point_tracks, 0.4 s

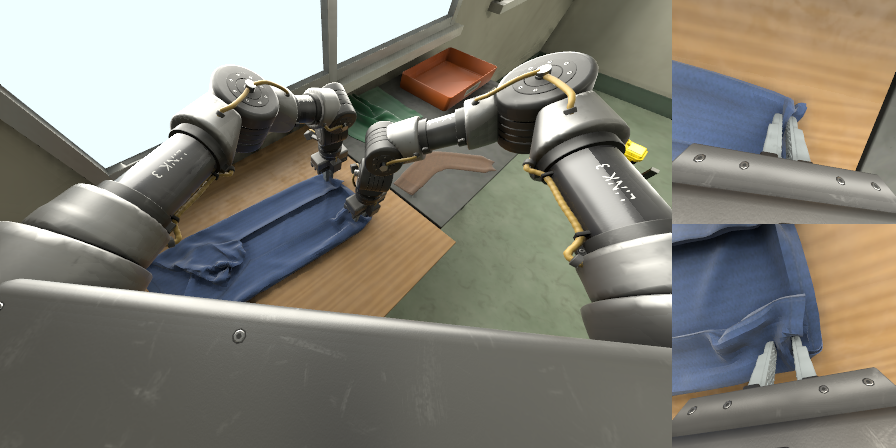R 75 -28 708, -7 40 91, 82 -50 28, 23. L -27 -167 787, -7 41 91, 81 -51 29, 7. Base. Head 6 60. Camera 618, 0 -50 -87
0: (366.1, 194.2, 0.598)
1: (353.2, 217.4, 0.701)
2: (363.9, 210.7, 0.714)
10: (328.7, 151.6, 0.678)
11: (330.5, 173.8, 0.791)
12: (324.1, 177.3, 0.783)
base: (0.000, 0.000, 0.000)
head: (0.100, 1.051)

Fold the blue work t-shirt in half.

0: (371.0, 188.9, 0.590)
1: (354.3, 214.8, 0.690)
2: (369.1, 205.8, 0.708)
10: (328.5, 152.3, 0.681)
11: (330.1, 174.4, 0.794)
12: (323.9, 177.8, 0.786)
head: (0.098, 1.051)
